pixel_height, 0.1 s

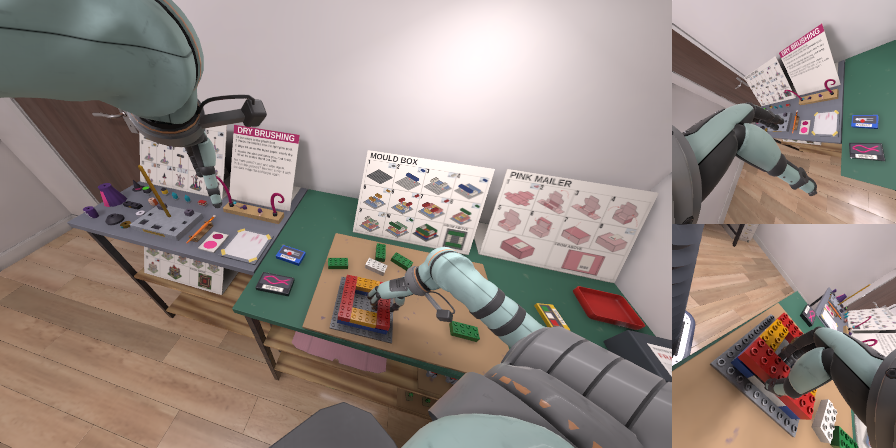R 152 539 282, 0 100 0, -98 0 18, 27, tips 12 19 105, 17 59 105, 3 59 106. L -186 200 302, 0 100 0, 52 0 -86, 81, tips 13 10 103, 18 -89 104, 3 -90 105. Base. Camera 597, 4 67 74, 100 -5 0

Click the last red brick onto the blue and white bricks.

R383307057500501500485t501511498i500493498m500495499 L209183397 B500500500
